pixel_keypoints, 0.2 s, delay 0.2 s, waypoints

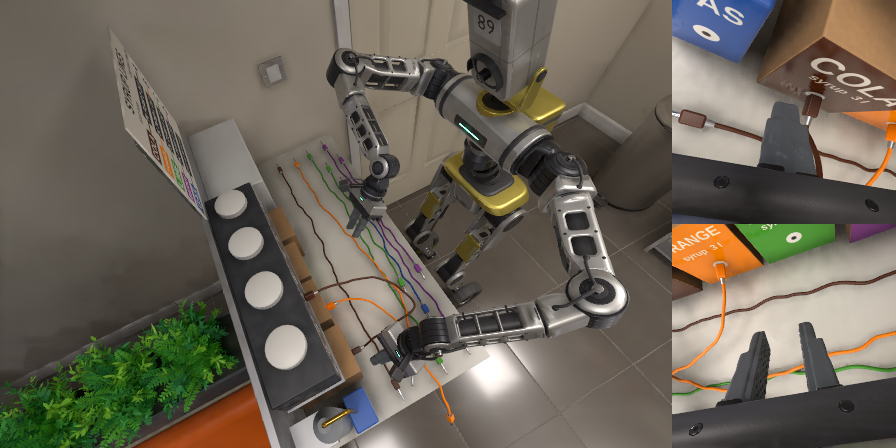R 52 16 918, -35 77 53, -42 -63 65, 27. L 102 343 800, -51 54 67, -55 -80 23, 0. Base. Camera 1821, -12 -51 -85

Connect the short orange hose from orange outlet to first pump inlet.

R533456501 L584664471553690469565707462 B500500500
